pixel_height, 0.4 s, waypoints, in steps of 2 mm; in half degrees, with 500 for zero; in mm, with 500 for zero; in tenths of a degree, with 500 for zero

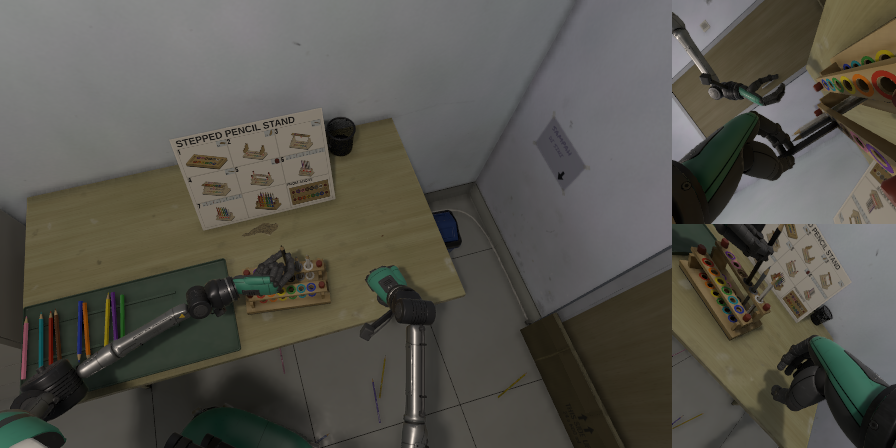R 115 1037 316, 10 99 7, -50 -1 87, 24, tips 15 27 124, 21 66 125, 4 66 126, -13 67 122, -28 69 110. L -123 996 395, 46 9 88, -88 -1 47, 6, tips 16 -37 124, 24 -58 125, 7 -57 125, -11 -43 56, -22 -41 51. Base. Camera 1937, 1 90 44, 100 -1 0

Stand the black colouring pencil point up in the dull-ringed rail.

R379293449500499500501t500500500i500500500r500499500l500500500 L284264446501500500494t500492497i499503499m499504498r501501501l501500502 B500500500
